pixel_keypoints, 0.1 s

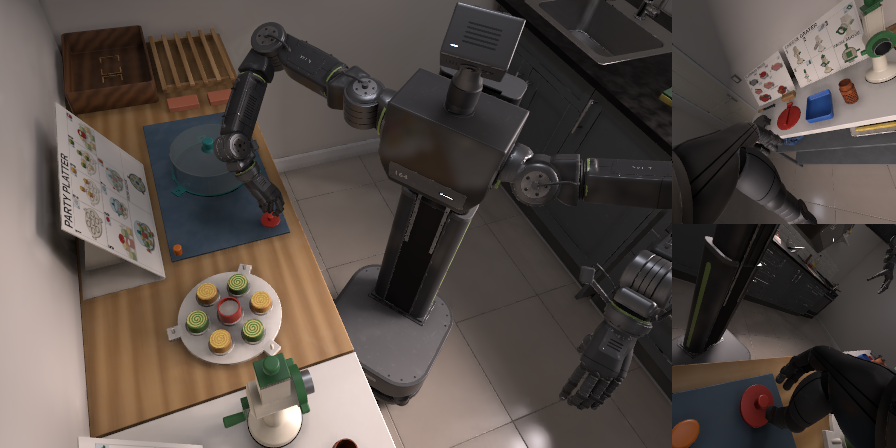R -179 -43 1291, -8 62 78, 87 43 -26, 28, tips 13 19 104, 20 60 105, 5 60 105, -8 34 56, -18 33 50. L 399 248 804, -8 62 78, 52 -64 56, 81, tips 13 10 103, 18 -89 104, 3 -90 105, -11 -90 102, -24 -88 86. Base. Camera 1062, 8 -62 -78

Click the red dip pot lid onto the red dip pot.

R432428502425467503442480501t500501500i500499500m500499500r499500500l500501500 L773673500 B500500500
